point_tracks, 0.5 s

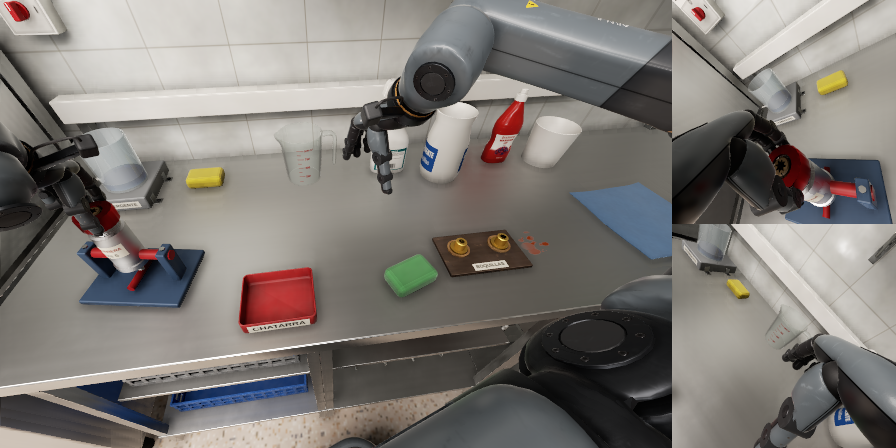R 57 -100 495, 1 70 72, -45 -64 63, 96, tips 17 -13 122, 29 106 123, 6 107 125, -18 107 121. L -404 -15 464, 1 70 71, 55 59 -59, 51, tips 16 -13 124, 27 -80 125, 6 -80 124, -13 -42 57. Base. Head -24 46. Camera 512, 0 -70 -72
0: (373.5, 98.2, 0.408)
1: (385.3, 184.9, 0.458)
2: (351.5, 151.2, 0.531)
3: (0.017, -0.013, 0.122)
4: (0.029, 0.106, 0.123)
5: (0.006, 0.107, 0.125)
6: (-0.018, 0.107, 0.121)
10: (38.8, 150.1, 0.379)
11: (94.7, 226.5, 0.443)
12: (93.2, 202.4, 0.485)
13: (0.016, -0.013, 0.124)
14: (0.027, -0.080, 0.125)
15: (0.006, -0.080, 0.124)
16: (-0.013, -0.042, 0.057)
base: (0.000, 0.000, 0.000)
head: (-0.415, 0.802)

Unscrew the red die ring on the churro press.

0: (373.9, 98.3, 0.409)
1: (385.5, 184.9, 0.459)
2: (351.7, 151.3, 0.531)
10: (39.4, 149.9, 0.379)
11: (111.5, 211.7, 0.468)
12: (75.1, 215.6, 0.461)
13: (0.019, -0.040, 0.119)
14: (0.026, -0.066, 0.123)
15: (0.006, -0.066, 0.121)
16: (-0.013, -0.041, 0.058)
head: (-0.412, 0.801)
